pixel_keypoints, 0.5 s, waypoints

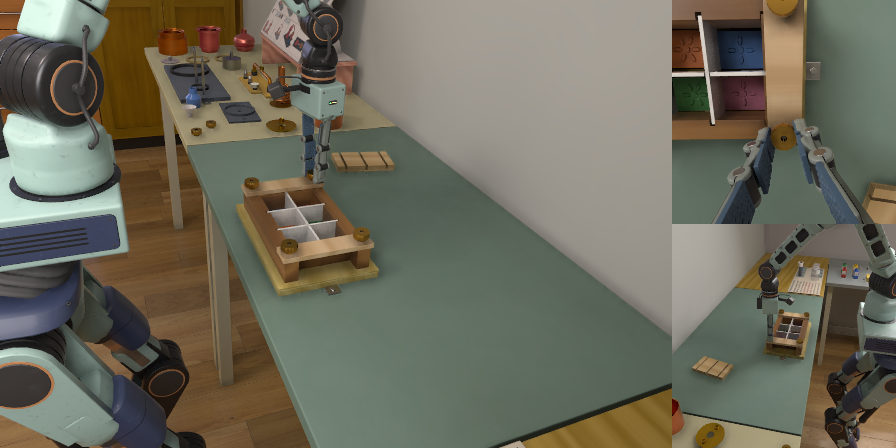R -44 -110 1101, -6 86 51, -60 -44 67, 25. Base. Camera 564, 6 -86 -51

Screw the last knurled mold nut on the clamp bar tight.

R479331499487425496468410500 B500500500
